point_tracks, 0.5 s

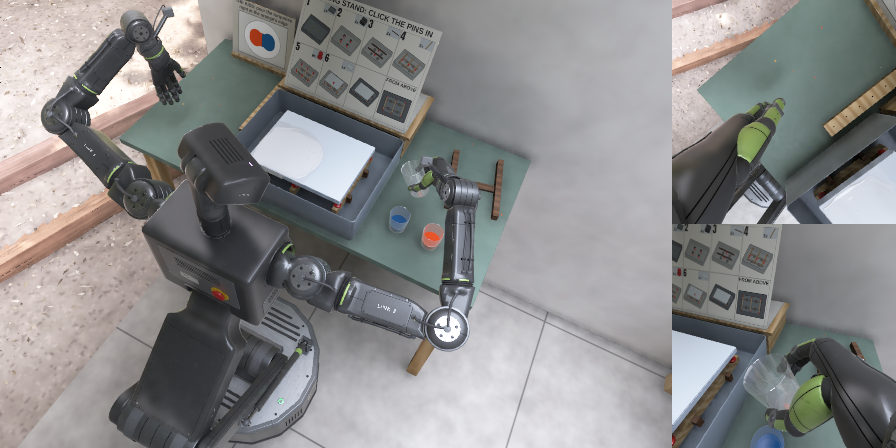R 214 -119 1314, -52 18 84, 47 -75 46, 46, tips 15 15 124, 24 76 125, 6 77 125, -10 43 56, -22 41 51. L -400 -374 1402, 70 59 40, 53 -6 -85, 28, tips 56 -103 74, 27 -143 97, 4 -150 106, -17 -145 98, -40 -123 85. Base. Camera 2002, 6 -55 -84
0: (448.9, 165.1, 1.213)
1: (411.3, 186.8, 1.299)
2: (421.4, 168.9, 1.329)
3: (0.015, 0.015, 0.124)
4: (0.024, 0.076, 0.125)
5: (0.006, 0.077, 0.125)
6: (-0.010, 0.043, 0.056)
7: (-0.022, 0.041, 0.051)
10: (155.6, 58.5, 1.354)
11: (194.4, 86.8, 1.381)
12: (189.5, 91.8, 1.422)
13: (0.056, -0.103, 0.074)
14: (0.027, -0.143, 0.097)
15: (0.004, -0.150, 0.106)
16: (-0.017, -0.145, 0.098)
17: (-0.040, -0.123, 0.085)
base: (0.000, 0.000, 0.000)

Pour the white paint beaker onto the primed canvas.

0: (497.9, 201.3, 1.185)
1: (453.7, 208.7, 1.273)
2: (464.4, 196.2, 1.295)
3: (0.016, 0.033, 0.121)
4: (0.022, 0.067, 0.124)
5: (0.006, 0.068, 0.123)
10: (155.6, 58.5, 1.354)
11: (194.4, 86.9, 1.382)
12: (189.5, 91.7, 1.422)
13: (0.056, -0.104, 0.074)
14: (0.026, -0.143, 0.097)
15: (0.004, -0.149, 0.106)
16: (-0.018, -0.144, 0.098)
17: (-0.039, -0.123, 0.085)
